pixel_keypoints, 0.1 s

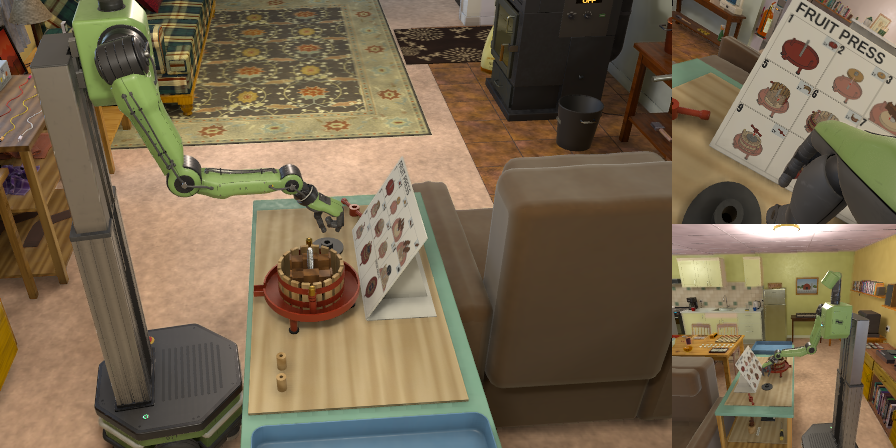R -16 13 2067, 4 77 64, 100 -5 1, 13, tips 15 28 125, 16 67 126, 7 44 74, -10 40 66. Base. Camera 1292, -1 -82 -57

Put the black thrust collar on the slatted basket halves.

R489464513482507517500507516t500484499i500515499m500500500r500500500 B500500500
